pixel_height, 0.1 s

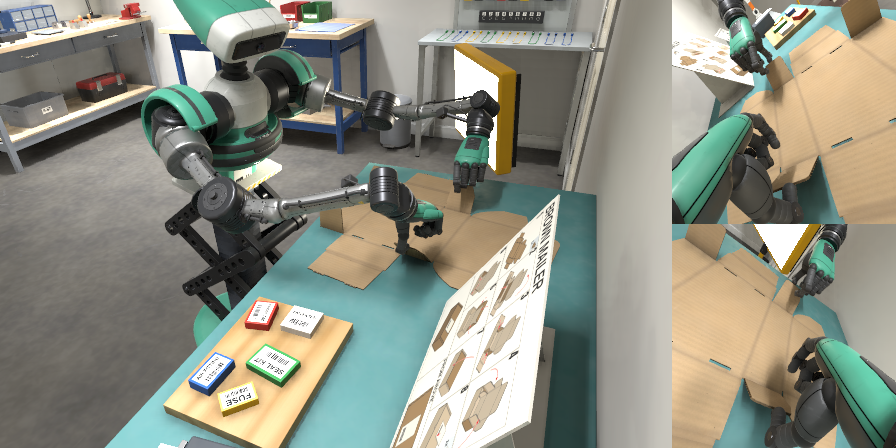R 138 564 821, 8 99 7, 67 -11 74, 29, tips 16 16 107, 16 78 108, 6 44 74, -10 40 66, -21 39 60. L 286 565 1050, -5 99 -10, 43 11 90, 29, tips 16 -16 107, 16 -77 107, 6 -44 75, -10 -40 66, -21 -39 59. Base. Camera 616, -3 53 85, 100 5 0

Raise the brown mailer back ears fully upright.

R417240054500503500499t501501500i500500500m500500500r500501500l500500500 L458191052500497500499t500500499i500500500m500500500r500500500l500500500 B500500500
